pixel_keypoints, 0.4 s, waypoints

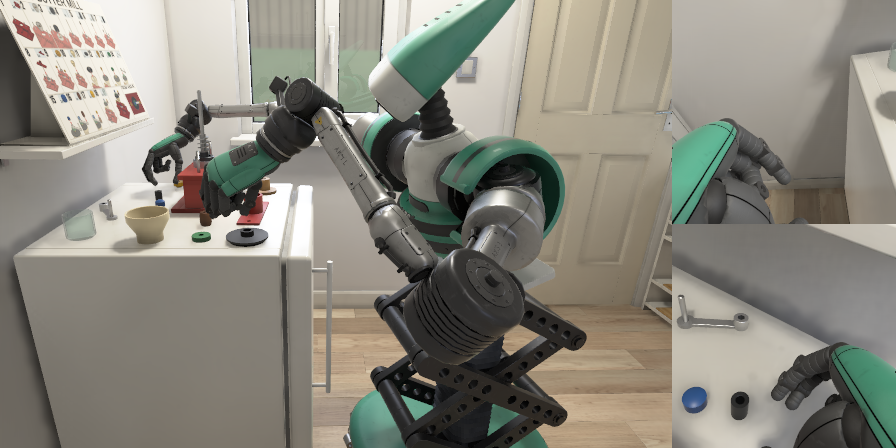R -473 -122 1237, 8 99 -7, -97 6 -23, 39, tips 15 20 125, 24 74 126, 7 74 125, -10 40 66, -21 39 60. L -170 -23 713, -19 71 67, 92 -11 37, 18, tips 15 -23 124, 15 -70 126, 7 -43 74, -10 -40 66, -22 -39 60. Base. Camera 1219, 2 -94 -35

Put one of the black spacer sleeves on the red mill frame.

R319367463335432465311434461t500501500i500499500r500500500l501499500 L396384499407475501380479498t500500500i500501500m500500500r500500500l500500500 B500500500
